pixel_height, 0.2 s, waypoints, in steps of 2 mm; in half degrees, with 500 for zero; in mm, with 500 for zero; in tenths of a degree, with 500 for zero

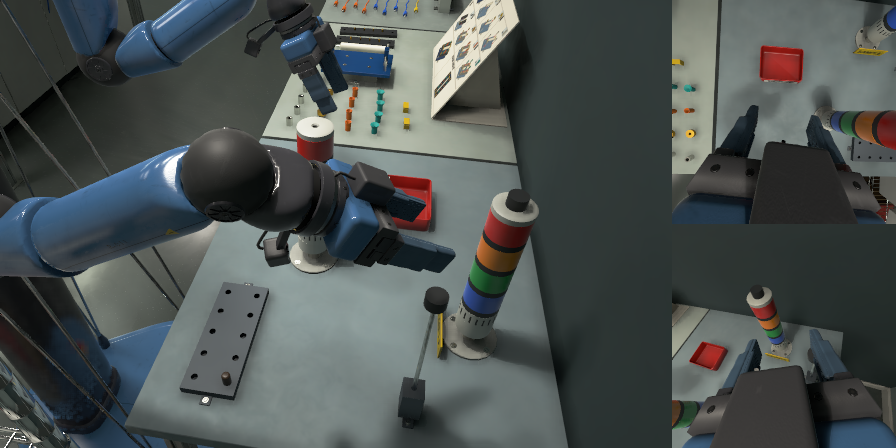R 101 370 377, 83 51 22, 26 0 -97, 68. L 5 439 791, 46 88 -12, -26 0 -96, 68. Base. Camera 1503, 2 69 72, 100 -2 0

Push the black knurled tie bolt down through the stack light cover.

R444275556503501488500 L332094532499500499500 B500500500
